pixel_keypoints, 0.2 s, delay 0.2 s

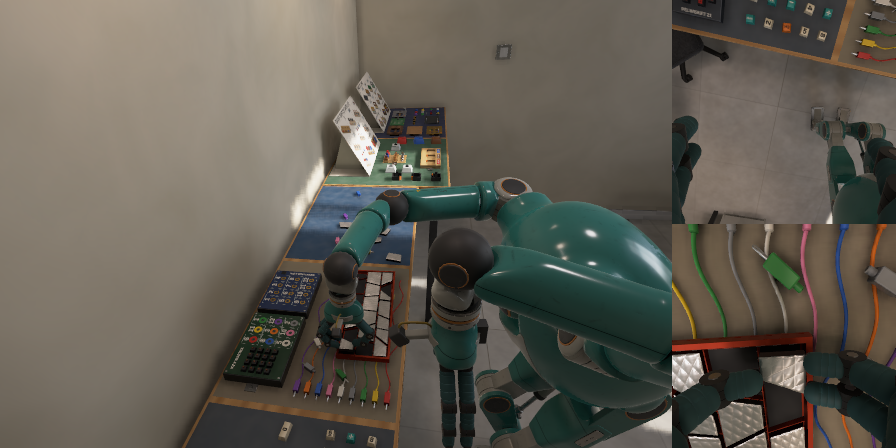R 25 293 976, 7 85 53, -98 -4 18, 27, tips 0 -23 129, 12 21 130, -12 21 130. L 162 240 584, 8 85 52, 5 -52 85, 126, tips 0 75 145, 12 -74 147, -12 -74 147. Base. Camera 786, -8 -85 -52

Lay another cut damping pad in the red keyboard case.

R508625503516681504503679501t500503499i500498500m500499500 L615656500 B500500500
